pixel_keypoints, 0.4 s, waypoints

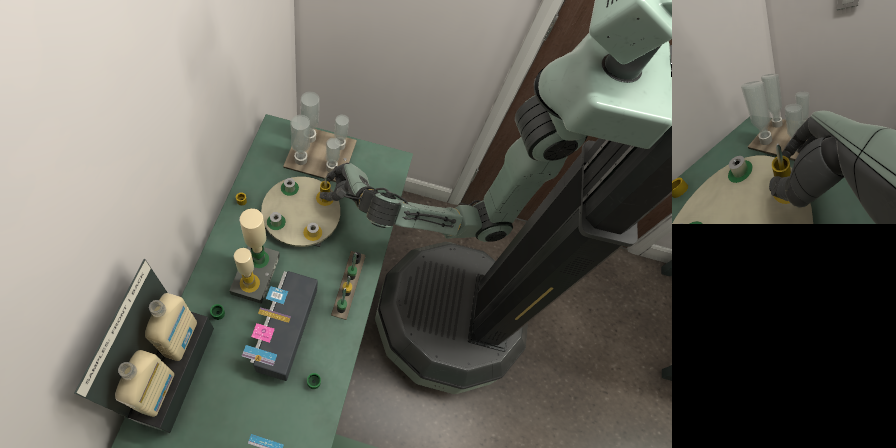R -27 -103 1491, -68 20 71, 21 -87 45, 16, tips 20 33 148, 20 83 150, 8 54 76, -13 52 68. Base. Camera 1361, 5 -47 -88

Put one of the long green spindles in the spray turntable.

R520427498489455496493434499t500491500i500505500m500499512r500498510 B500500500
